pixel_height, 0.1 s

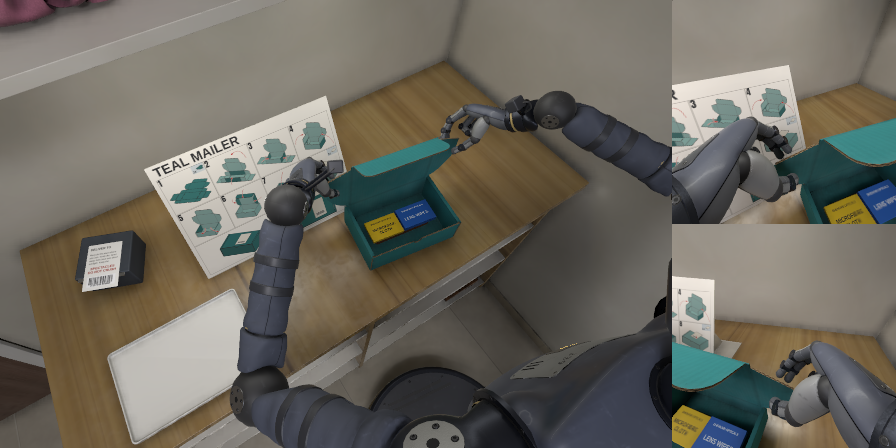R 268 683 621, -54 82 -20, -39 -4 92, 28, tips 15 25 124, 23 68 125, 6 69 125, -10 40 66, -21 39 59. L -16 683 498, 51 82 26, 40 4 -92, 28, tips 15 -25 125, 23 -68 125, 6 -68 125, -10 -40 66, -22 -39 59. Base. Camera 870, -1 86 50, 100 1 0

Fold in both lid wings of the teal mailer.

R451141187500500500501t500500500i500501499m500500500r500500500l500500500 L330184187500500500501t500500500i500500500m500500500r500500500l500500500 B500500500
